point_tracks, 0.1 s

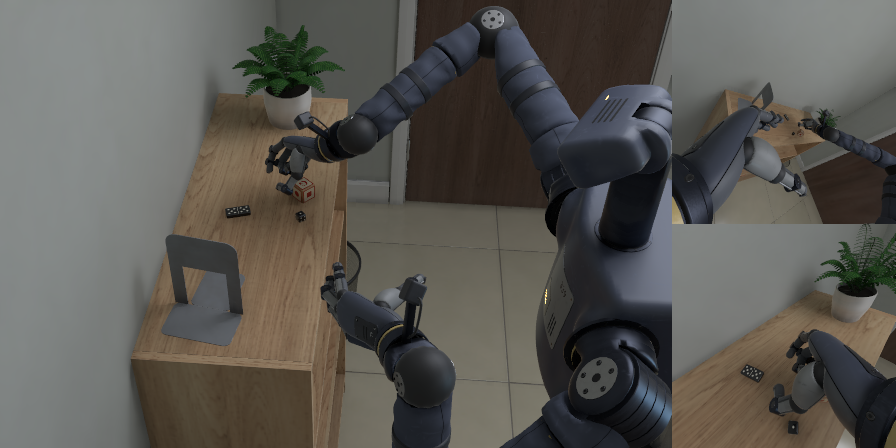R -123 -82 1746, -57 75 33, -37 -60 71, 29, tips 16 16 108, 16 77 110, 6 43 74, -10 40 66, -21 39 60. L 57 74 1262, 27 -44 85, 96 8 -26, 96, tips 15 12 123, 21 -106 124, 4 -106 125, -13 -107 122, -28 -104 102. Camera 1150, 0 -75 -66
0: (306.5, 132.2, 1.706)
1: (275.6, 188.0, 1.729)
2: (267.5, 173.6, 1.764)
3: (0.016, 0.016, 0.108)
4: (0.016, 0.077, 0.110)
5: (0.006, 0.043, 0.074)
6: (-0.010, 0.040, 0.066)
7: (-0.021, 0.039, 0.060)
10: (354.4, 321.8, 1.160)
11: (417.0, 279.8, 1.247)
12: (336.2, 271.7, 1.278)
13: (0.015, 0.012, 0.123)
14: (0.021, -0.106, 0.124)
15: (0.004, -0.106, 0.125)
16: (-0.013, -0.107, 0.122)
17: (-0.028, -0.104, 0.102)

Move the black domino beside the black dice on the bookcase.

0: (290.8, 138.6, 1.688)
1: (261.2, 193.5, 1.723)
2: (256.4, 179.2, 1.756)
3: (0.016, 0.019, 0.106)
4: (0.016, 0.075, 0.108)
5: (0.006, 0.043, 0.075)
6: (-0.010, 0.040, 0.065)
7: (-0.021, 0.039, 0.059)
10: (354.6, 321.7, 1.160)
11: (417.3, 279.7, 1.247)
12: (336.5, 271.5, 1.277)
